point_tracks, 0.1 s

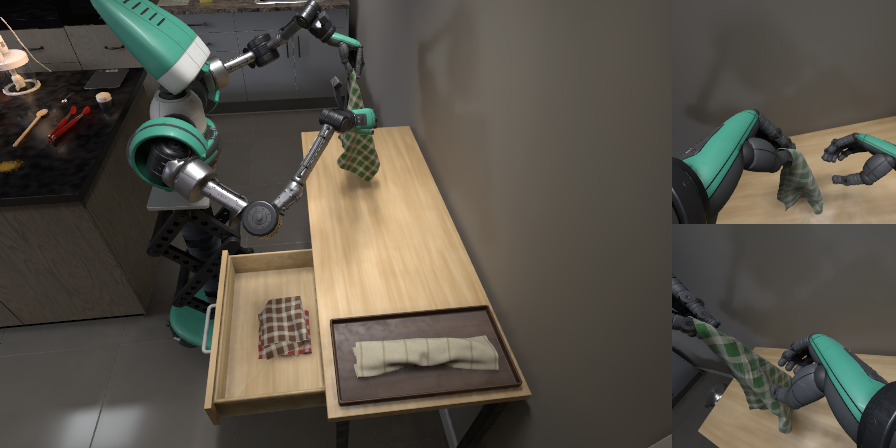R 70 -336 1284, -14 -16 98, 99 -12 12, 30, tips 15 24 125, 21 69 126, 4 70 125, -12 70 122, -28 71 109. L 61 -471 1271, 21 91 37, -95 28 -15, 0, tips 17 -41 125, 25 -50 126, 4 -47 125, -12 -46 122, -28 -49 109. Base. Camera 1863, 0 -71 -70
0: (364.8, 113.6, 1.167)
1: (349.1, 118.3, 1.281)
2: (364.6, 117.0, 1.287)
3: (0.015, 0.024, 0.125)
4: (0.021, 0.069, 0.126)
5: (0.004, 0.070, 0.125)
6: (-0.012, 0.070, 0.122)
7: (-0.028, 0.071, 0.109)
10: (347.0, 32.9, 1.227)
11: (351.5, 74.6, 1.270)
12: (357.4, 73.2, 1.273)
13: (0.017, -0.041, 0.125)
14: (0.025, -0.050, 0.126)
15: (0.004, -0.047, 0.125)
16: (-0.012, -0.046, 0.122)
17: (-0.028, -0.049, 0.109)
base: (0.000, 0.000, 0.000)

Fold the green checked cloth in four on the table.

0: (364.7, 113.6, 1.167)
1: (349.1, 118.3, 1.281)
2: (364.6, 117.0, 1.287)
4: (0.021, 0.069, 0.125)
7: (-0.027, 0.071, 0.109)
10: (347.0, 32.8, 1.227)
11: (351.5, 74.6, 1.270)
12: (357.4, 73.2, 1.273)
13: (0.018, -0.068, 0.112)
14: (0.020, -0.036, 0.120)
15: (0.005, -0.040, 0.121)
